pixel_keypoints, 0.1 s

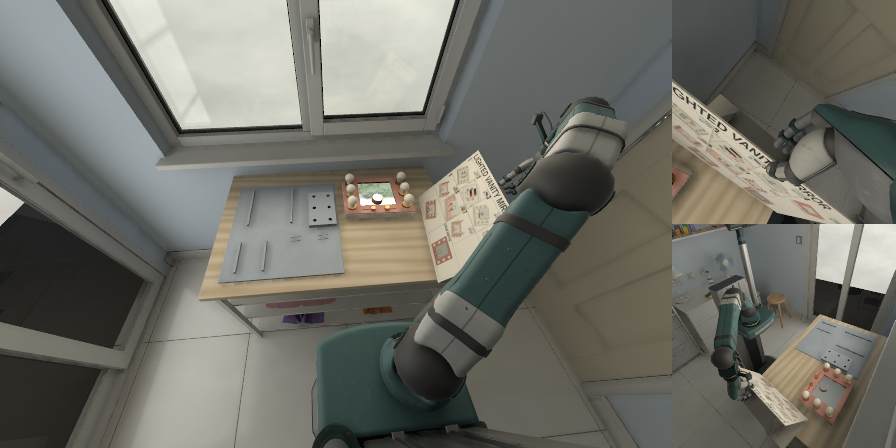R 535 -120 715, -58 44 68, 81 40 43, 23, tips 16 28 125, 23 65 126, 6 67 126. Base. Head -5 52. Camera 1528, 0 -62 -79

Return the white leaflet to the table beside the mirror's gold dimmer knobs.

R708410520661443519666449511t501508498i500495498m500496499 B500500500
